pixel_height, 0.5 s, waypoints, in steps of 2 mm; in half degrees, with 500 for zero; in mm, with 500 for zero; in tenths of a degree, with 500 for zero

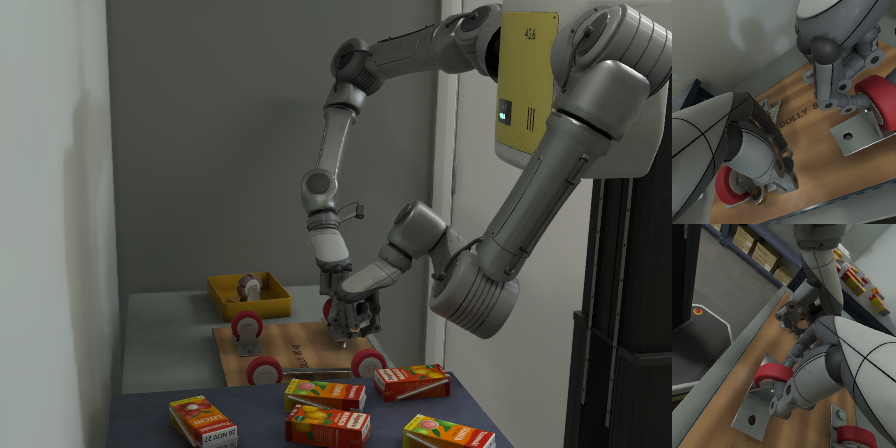R 13 556 1598, 0 100 0, 22 0 -97, 6, tips 17 35 122, 19 66 124, 7 48 68, -11 47 60. L 48 575 1479, 0 100 0, 94 0 35, 4, tips 17 -36 122, 19 -65 124, 7 -49 68, -11 -46 60. Base. Camera 1445, 0 24 97, 100 -2 0

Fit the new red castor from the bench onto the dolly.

R336309439501502500494t501512496i502490495m500499500r500499500 L355335435500500500496t499493497i501507498m500501501r500500500
